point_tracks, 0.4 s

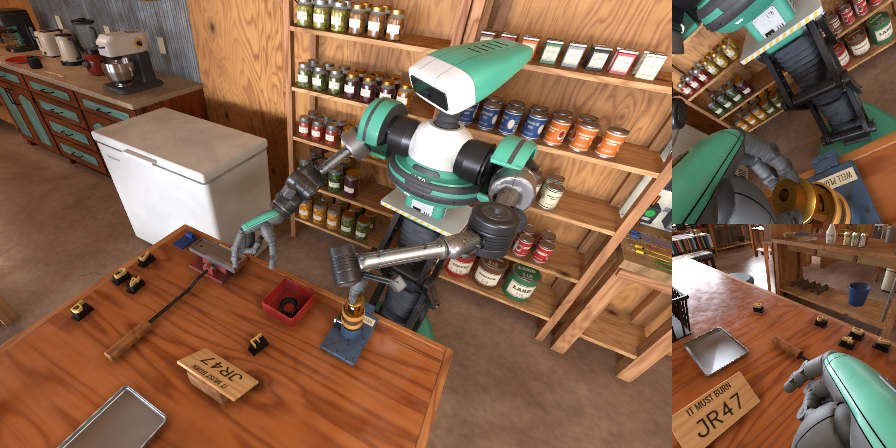R -198 93 798, -4 100 0, -100 -4 -3, 48, tips 15 3 125, 15 90 126, 7 43 74, -10 41 66, -21 40 59. L 47 168 799, -7 77 63, -31 58 -75, 19, tips 14 -28 124, 26 -62 125, 4 -61 125, -10 -43 56, -22 -42 51. Base. Camera 794, 6 -78 -62
0: (255.0, 212.0, 0.799)
1: (267.1, 262.5, 0.800)
2: (238.5, 261.3, 0.797)
3: (0.015, 0.003, 0.125)
4: (0.015, 0.090, 0.126)
5: (0.007, 0.043, 0.074)
6: (-0.010, 0.041, 0.066)
7: (-0.021, 0.040, 0.059)
10: (360.7, 257.7, 0.723)
11: (352.5, 299.0, 0.784)
12: (356.8, 287.1, 0.813)
13: (0.014, -0.028, 0.124)
14: (0.026, -0.062, 0.125)
15: (0.004, -0.061, 0.125)
16: (-0.010, -0.043, 0.056)
17: (-0.022, -0.042, 0.051)
base: (0.000, 0.000, 0.000)

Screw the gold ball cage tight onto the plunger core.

0: (255.5, 211.5, 0.799)
1: (267.6, 262.0, 0.800)
2: (238.9, 260.8, 0.797)
3: (0.016, 0.003, 0.125)
6: (-0.010, 0.041, 0.065)
10: (360.8, 256.7, 0.726)
11: (351.9, 295.2, 0.793)
12: (358.6, 290.0, 0.807)
13: (0.019, -0.060, 0.111)
14: (0.020, -0.045, 0.118)
15: (0.005, -0.049, 0.119)
16: (-0.010, -0.044, 0.055)
17: (-0.021, -0.041, 0.052)
